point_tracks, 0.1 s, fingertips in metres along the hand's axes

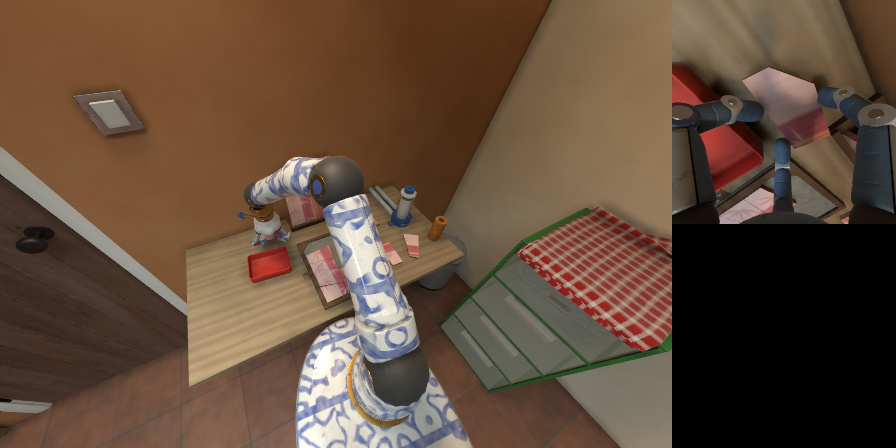R -240 50 845, -8 53 85, 68 -60 43, 53, tips 0 -30 133, 39 22 147, -26 13 133. Base. Camera 1499, 0 -68 -74
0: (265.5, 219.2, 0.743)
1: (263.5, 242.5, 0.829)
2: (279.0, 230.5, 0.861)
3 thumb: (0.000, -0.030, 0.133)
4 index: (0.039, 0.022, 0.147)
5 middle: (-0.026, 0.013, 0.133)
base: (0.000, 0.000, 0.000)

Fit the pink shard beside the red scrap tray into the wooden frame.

0: (270.0, 217.4, 0.719)
1: (267.2, 237.6, 0.813)
2: (279.6, 227.5, 0.838)
3 thumb: (0.000, -0.028, 0.132)
4 index: (0.029, 0.016, 0.145)
5 middle: (-0.025, 0.014, 0.133)
